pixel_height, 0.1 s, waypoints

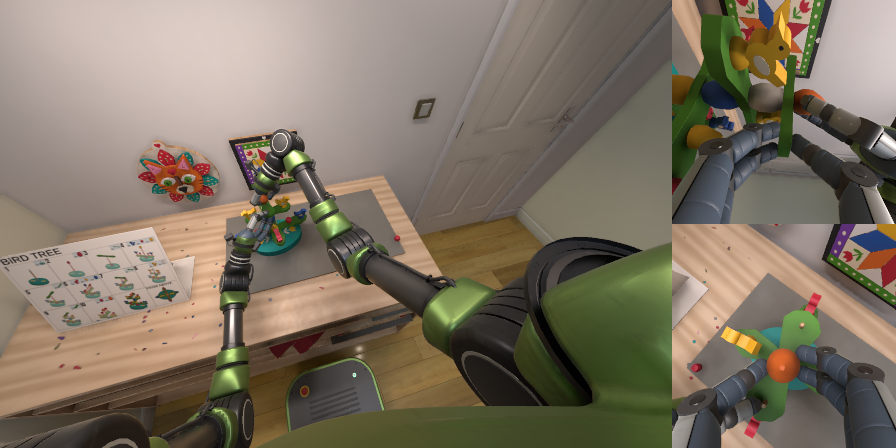R -251 571 540, -36 90 23, 52 -1 86, 25, tips 0 -23 145, 12 20 146, -12 19 146. L -241 601 484, 34 0 94, 0 -100 0, 5, tips 0 12 144, 12 -10 146, -12 -10 146. Base. Camera 842, 0 80 60, 100 0 0

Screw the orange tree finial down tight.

R262198271499580500484t500508498i500495499m500496498 L265215241500500500495t500474486i500525486m500526486
